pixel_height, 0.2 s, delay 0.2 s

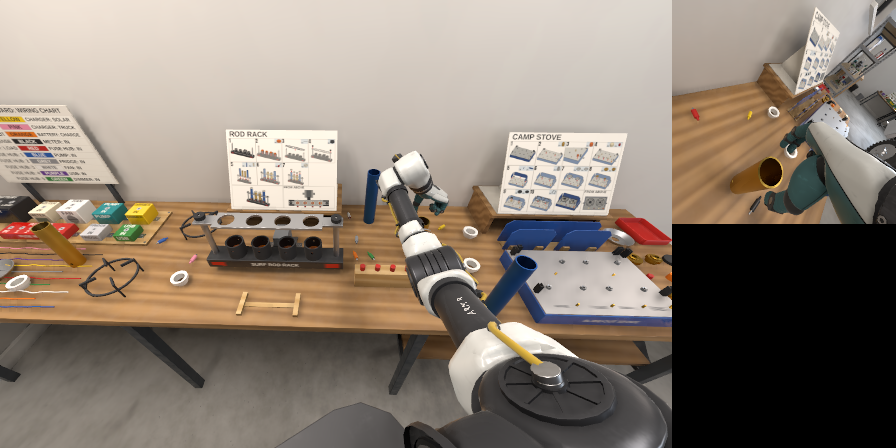R 293 538 647, 0 100 0, 94 0 33, 66, tips 15 6 124, 24 87 126, 6 87 125, -10 41 66, -21 39 60. Base. Head -28 42. Camera 763, 0 67 74, 100 0 0

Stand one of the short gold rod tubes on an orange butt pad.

R420225168500500500501t500500500i500501500m500501500r500500500l500500500 B500500500
